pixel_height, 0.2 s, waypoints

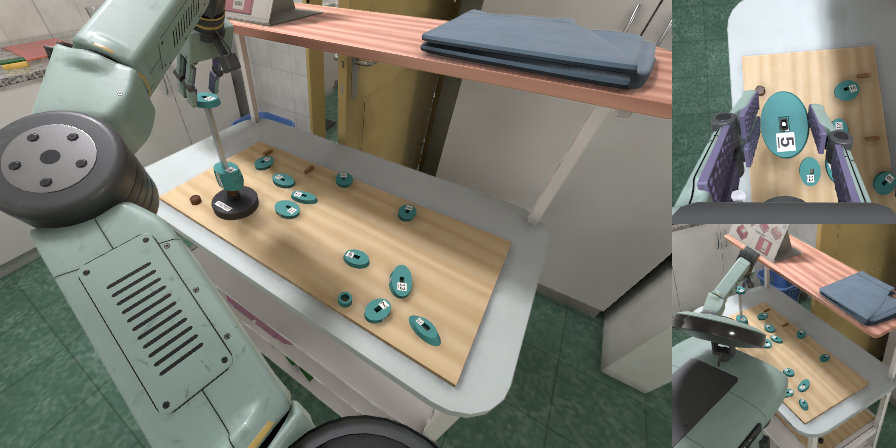R -271 220 625, -40 85 35, 65 -1 76, 45. Base. Head 13 44. Camera 537, 0 69 72, 100 0 0

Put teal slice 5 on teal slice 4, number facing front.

R202093307500500500495 B500500500
